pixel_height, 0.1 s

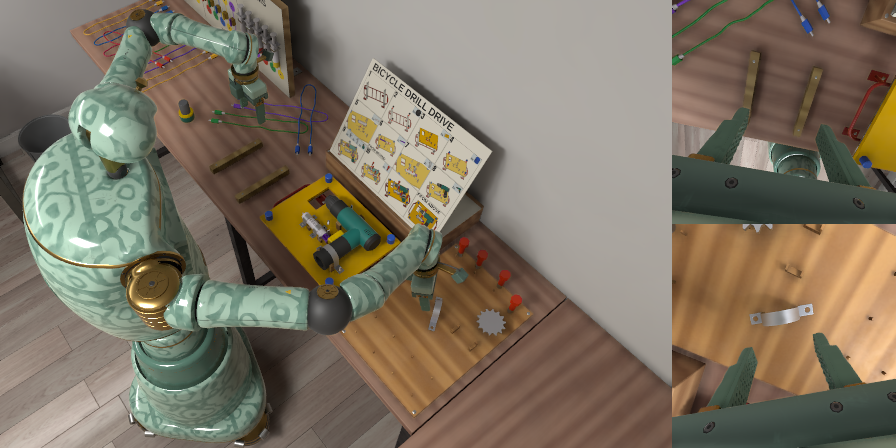R 220 1255 647, 18 98 -6, -26 -1 -97, 61. L -229 1122 1134, 1 100 1, 64 0 -77, 72. Base. Camera 1349, 0 83 56, 100 0 0

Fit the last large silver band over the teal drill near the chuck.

R433296089501505497500 L252110227 B500500500
